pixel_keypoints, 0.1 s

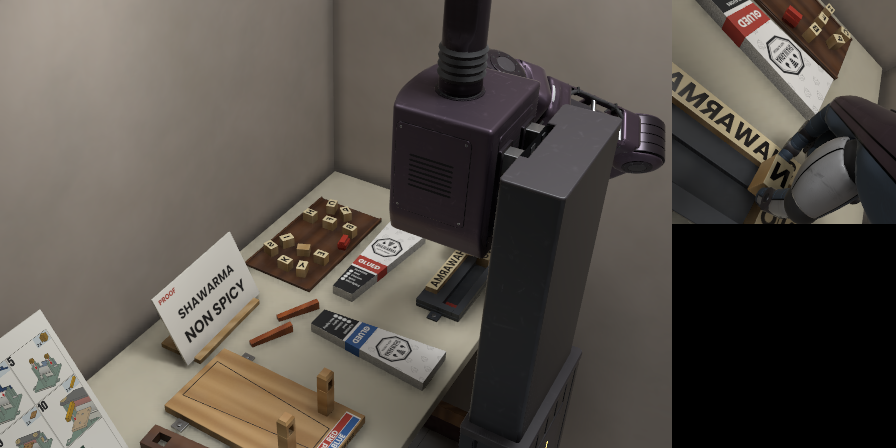R 288 44 1768, 13 85 51, -82 -20 54, 13, tips 13 21 104, 12 57 105, 6 38 53, -9 35 47, -18 35 43. Base. Camera 1151, -1 -81 -59

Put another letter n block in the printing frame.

R641465500647539503638536498t501514496i503486496r500500500l500500500 B500500500
